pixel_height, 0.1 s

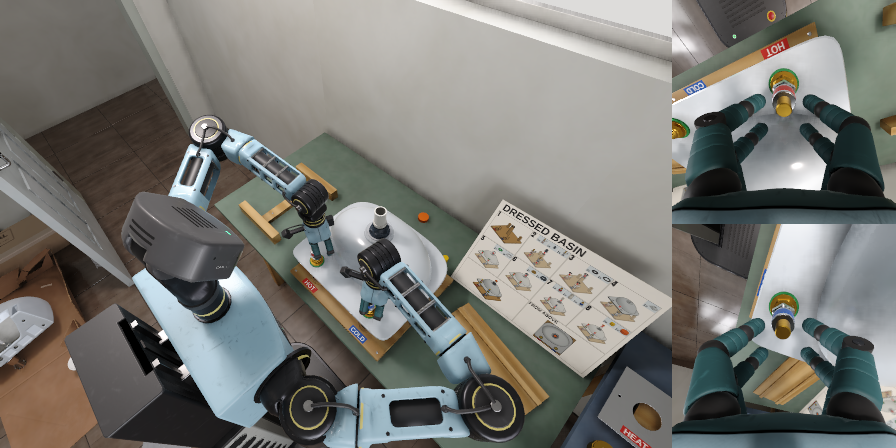R 45 821 339, 0 100 0, 39 0 92, 38, tips 19 -27 131, 19 27 131, -19 27 131, -19 -27 131. L -106 824 514, 0 100 0, -34 0 94, 38, tips 18 27 131, 19 -27 131, -19 -27 131, -19 27 131. Base. Camera 1013, -6 81 58, 100 7 0

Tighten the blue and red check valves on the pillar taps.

R375306165501500500499t500500500i500500500m500500500r500499500 L320251164500500500499t500500500i500500500m500500500r500501500 B500500500
